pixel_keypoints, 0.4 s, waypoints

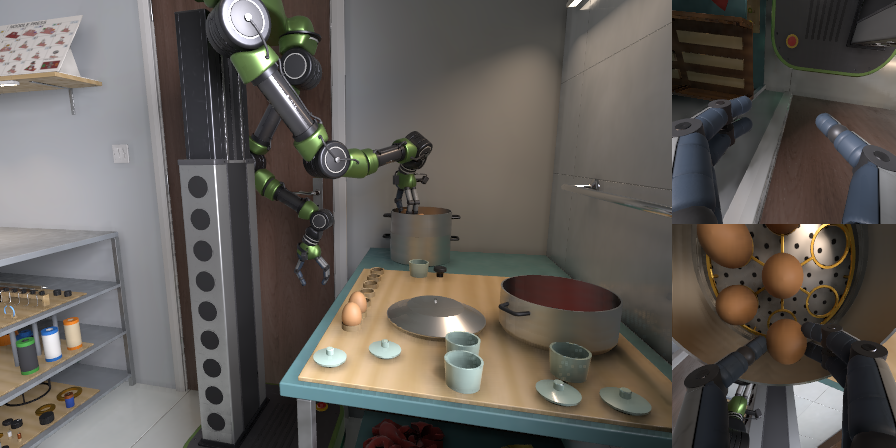R 241 -36 1292, 3 99 14, 35 12 -93, 33, tips 0 -24 145, 12 25 146, -12 26 147. L -82 212 1389, 16 98 14, -96 12 26, 64, tips 0 41 145, 12 -40 146, -12 -40 146. Base. Camera 1163, -1 -98 -18

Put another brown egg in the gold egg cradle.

R568443506565493501570495512t500508497i500493498m500493499 L472537500466584501489582499t500500500i500500500m500500500
